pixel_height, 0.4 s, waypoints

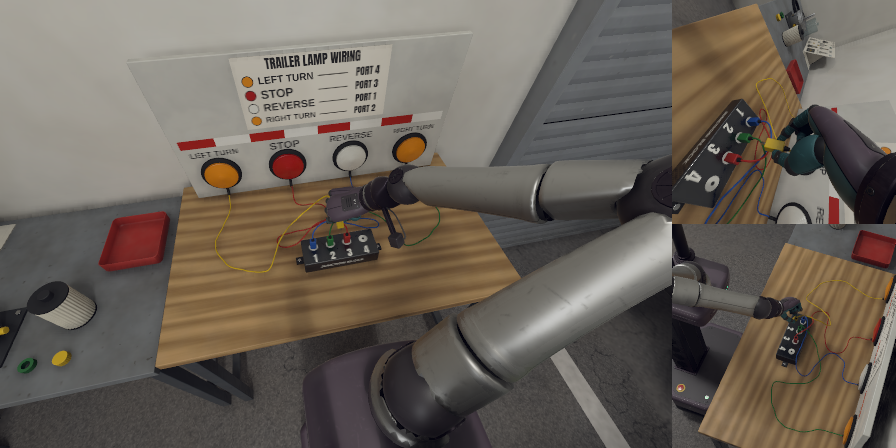R 9 577 472, -9 87 49, -99 0 -17, 4, tips 18 33 124, 19 60 126, 6 45 63, -10 43 56, -22 42 51. Base. Camera 759, 0 79 62, 100 0 0

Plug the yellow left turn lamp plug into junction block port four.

R359219149537500506496t504525490i501476489m500500500r500500500l500500500 B500500500
